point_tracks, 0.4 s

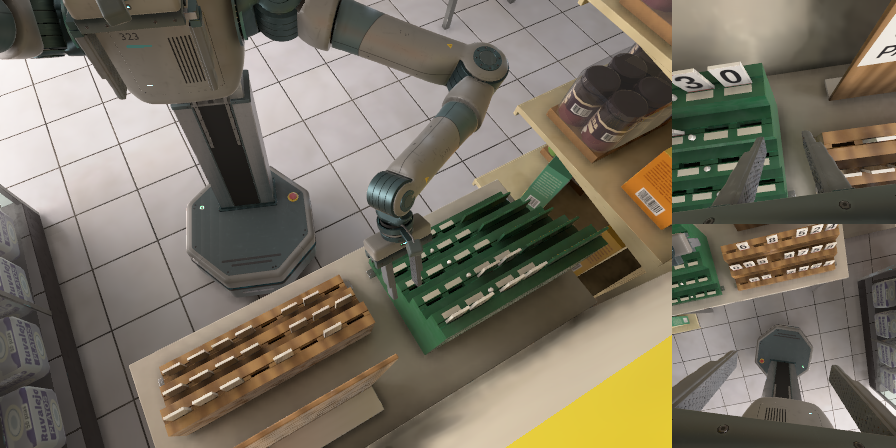R -260 -215 659, -2 43 90, -99 12 -7, 128. L 150 135 941, 20 73 65, -88 43 -22, 51. Base. Camera 1150, 1 -43 -90
0: (133.8, 15.3, 0.551)
1: (214.4, 78.2, 0.665)
2: (116.2, 87.7, 0.654)
10: (398.1, 246.7, 0.862)
11: (390.0, 292.3, 0.933)
12: (417.2, 277.4, 0.948)
base: (0.000, 0.000, 0.000)

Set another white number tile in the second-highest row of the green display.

0: (133.8, 15.5, 0.551)
1: (214.5, 78.3, 0.665)
2: (116.3, 87.9, 0.654)
10: (345.6, 267.1, 0.859)
11: (341.3, 311.3, 0.930)
12: (369.4, 296.0, 0.945)
